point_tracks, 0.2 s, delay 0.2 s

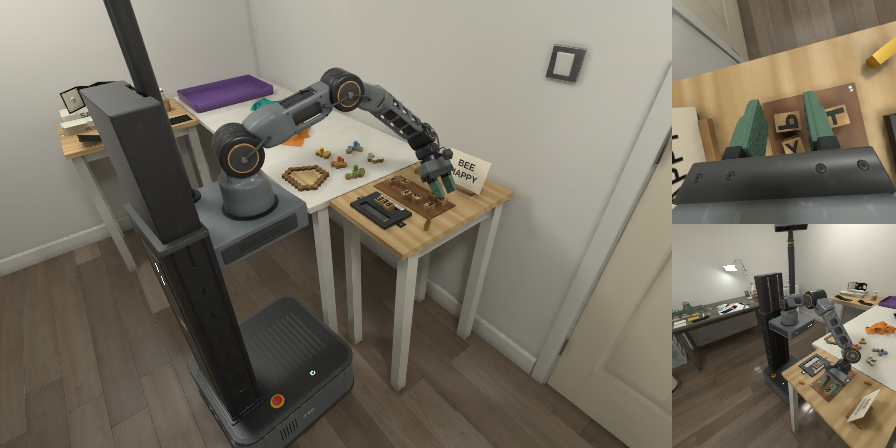R 345 -105 1191, 39 92 -5, -85 34 -39, 40. Base. Camera 702, -5 -80 -59
0: (428.6, 155.3, 1.196)
1: (450.8, 186.9, 1.202)
2: (436.9, 192.7, 1.179)
base: (0.000, 0.000, 0.000)

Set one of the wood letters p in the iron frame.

0: (428.0, 160.6, 1.207)
1: (445.5, 193.8, 1.206)
2: (440.9, 195.8, 1.198)
